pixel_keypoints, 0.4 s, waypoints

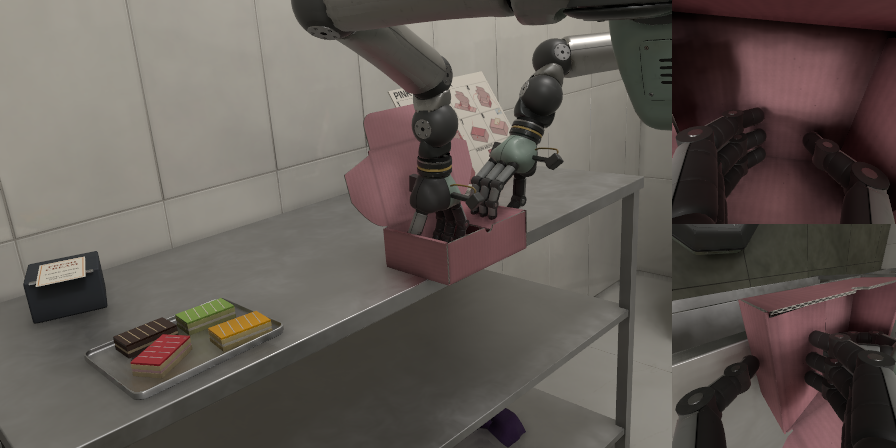R 297 -21 1179, -37 93 1, -71 -27 -65, 47, tips 0 -35 145, 23 33 147, 0 30 147, -23 28 147. L 177 45 1147, 6 91 42, -75 31 -58, 36, tips 0 28 144, 23 -28 145, 0 -26 146, -23 -26 146. Base. Camera 1214, -10 -95 -29

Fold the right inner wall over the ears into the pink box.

R673403493666498503647494508t500509500i500499500m500501500r500501500 L596456502587553504605539501t500499501i500501501m500500500r500500500 B500500500
